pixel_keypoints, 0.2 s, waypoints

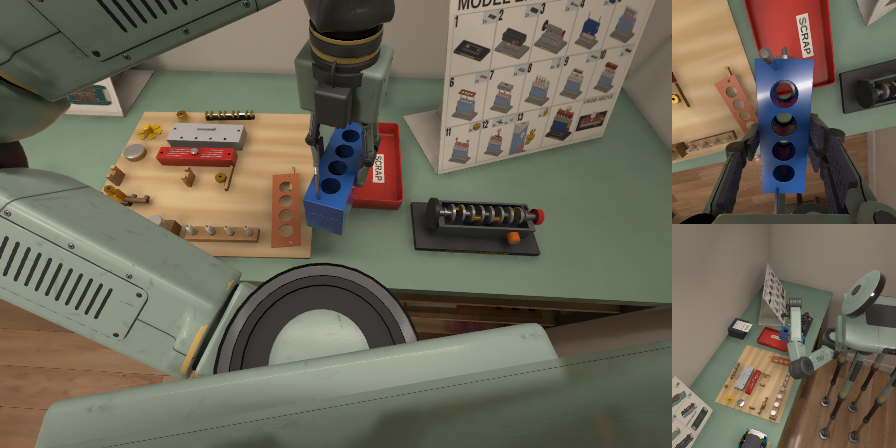R 7 -88 373, -1 48 88, 95 27 -14, 54. Base. Head -8 61. Camera 449, 0 -48 -88

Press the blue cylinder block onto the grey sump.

R560281480524389497562421473 B500500500
